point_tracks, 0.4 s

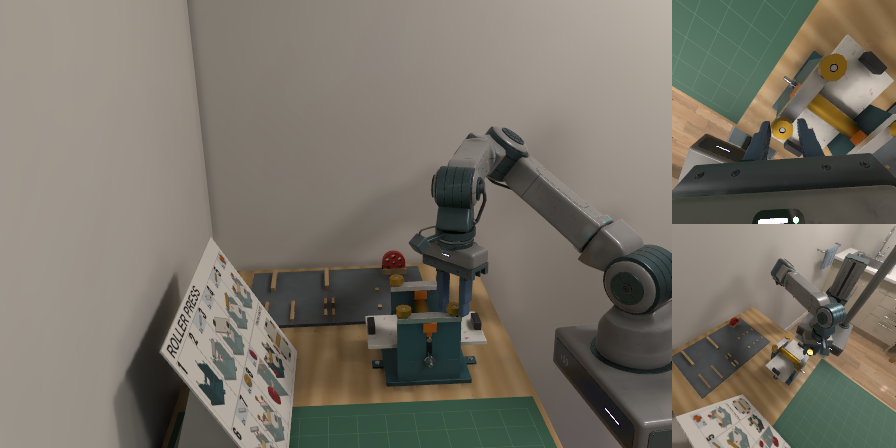R 213 147 1268, 4 94 35, -67 -23 70, 35. Base. Camera 753, -4 -93 -35
0: (454.2, 242.7, 1.226)
1: (465.1, 309.1, 1.249)
2: (441.0, 299.4, 1.288)
base: (0.000, 0.000, 0.000)

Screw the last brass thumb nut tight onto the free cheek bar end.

0: (454.4, 242.7, 1.226)
1: (468.1, 303.3, 1.269)
2: (437.8, 305.1, 1.267)
